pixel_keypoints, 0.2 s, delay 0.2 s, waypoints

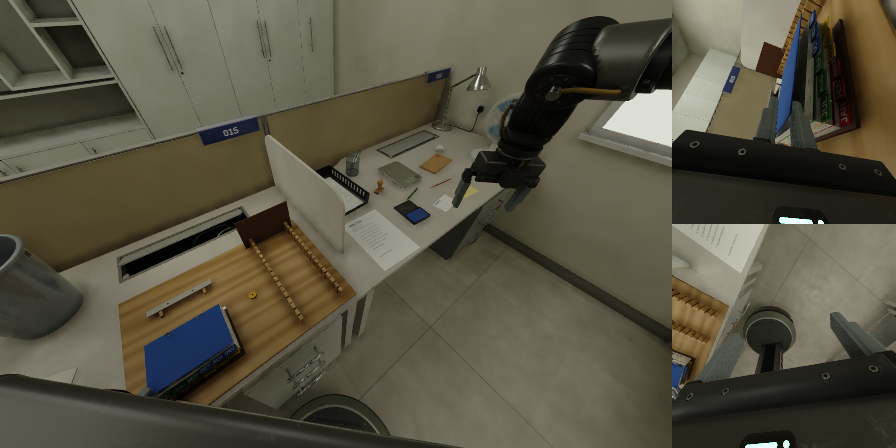R 347 -48 528, 0 69 72, 99 9 -9, 110. L -458 416 546, 36 -62 69, 9 76 64, 16. Base. Camera 776, 0 -69 -72

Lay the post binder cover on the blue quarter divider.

R674399499 L230867420300771437292764449 B500500500
